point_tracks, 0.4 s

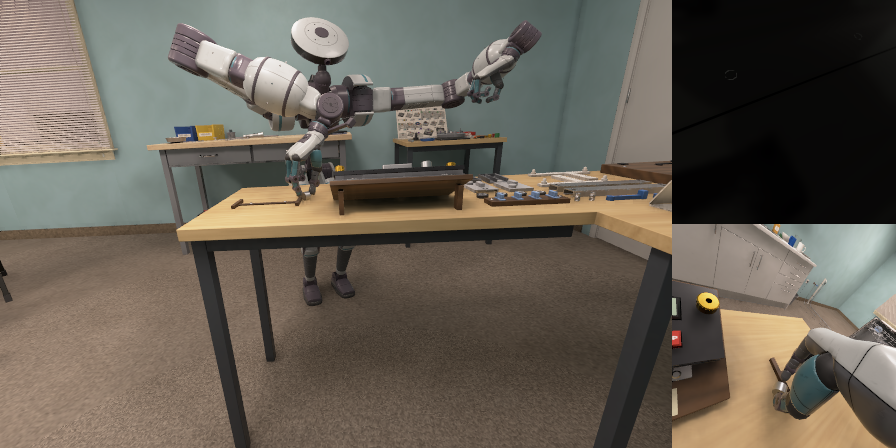R -90 -102 892, 2 96 28, -76 20 -62, 12, tips 21 35 153, 23 81 155, 8 54 93. L 596 -485 1218, 5 95 32, 100 -5 -3, 4, tips 25 -41 134, 26 -75 135, 9 -54 93. Base. Camera 969, -5 -95 -31
0: (302.2, 146.5, 0.858)
1: (308.9, 187.8, 0.902)
2: (299.8, 189.2, 0.882)
3: (0.021, 0.035, 0.153)
4: (0.023, 0.081, 0.155)
5: (0.008, 0.054, 0.093)
10: (486.2, 69.4, 1.179)
11: (486.1, 102.3, 1.217)
12: (480.1, 102.6, 1.218)
13: (0.025, -0.041, 0.134)
14: (0.026, -0.075, 0.135)
15: (0.009, -0.054, 0.093)
base: (0.000, 0.000, 0.000)

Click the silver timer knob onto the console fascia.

0: (302.3, 147.4, 0.859)
1: (308.3, 188.7, 0.901)
2: (300.6, 189.9, 0.884)
3: (0.021, 0.039, 0.153)
4: (0.023, 0.078, 0.155)
10: (486.3, 69.4, 1.179)
11: (486.1, 102.3, 1.217)
12: (480.1, 102.7, 1.218)
13: (0.025, -0.040, 0.134)
15: (0.009, -0.055, 0.092)
